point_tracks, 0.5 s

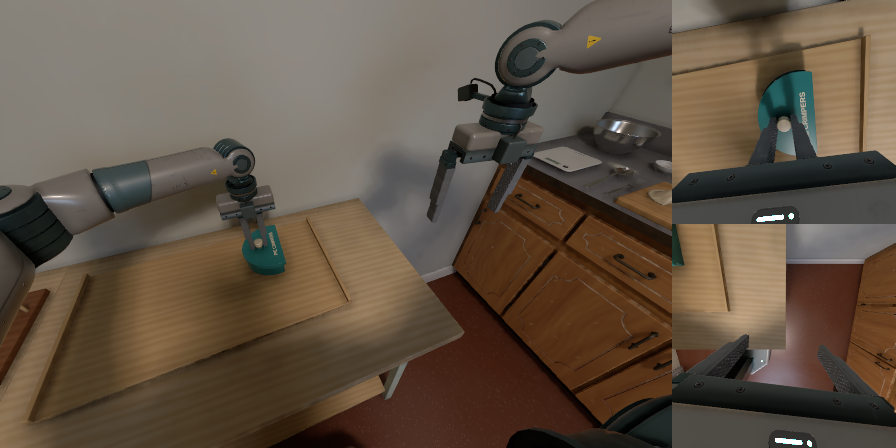R 258 -29 502, 0 75 66, 97 -15 17, 128. L -221 52 715, 0 76 66, 93 -24 27, 24. Base. Camera 591, 0 -75 -66
0: (487.7, 152.0, 0.423)
1: (430.0, 213.5, 0.489)
2: (495.6, 203.4, 0.515)
10: (247.6, 207.9, 0.636)
11: (265.2, 239.4, 0.721)
12: (249.4, 243.4, 0.709)
base: (0.000, 0.000, 0.000)

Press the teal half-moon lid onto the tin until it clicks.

0: (487.8, 152.1, 0.423)
1: (430.1, 213.6, 0.489)
2: (495.7, 203.4, 0.515)
10: (246.8, 209.2, 0.646)
11: (262.6, 240.5, 0.729)
12: (250.3, 243.5, 0.720)
